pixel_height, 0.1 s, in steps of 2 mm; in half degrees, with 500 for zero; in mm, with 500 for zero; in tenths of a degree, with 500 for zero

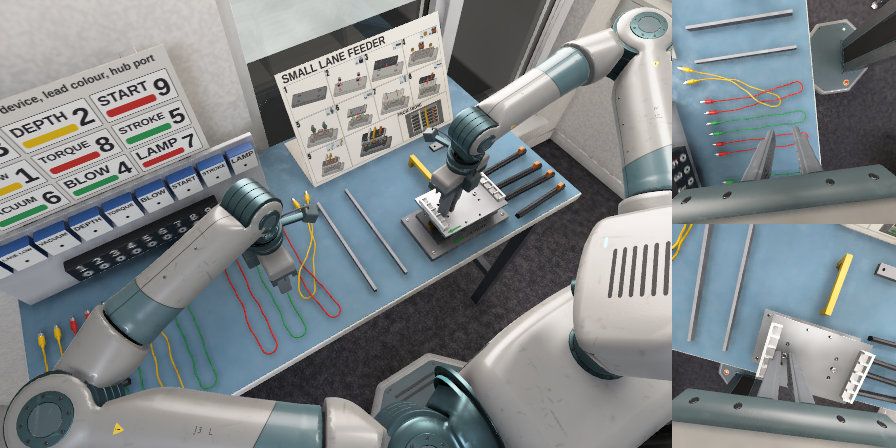R 233 805 534, 0 100 0, 79 0 62, 12. L -143 736 325, 0 100 0, 50 0 -87, 32. Base. Camera 1775, -4 85 52, 100 4 0

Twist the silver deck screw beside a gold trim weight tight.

R446207484500432500500 L280278520 B500500500
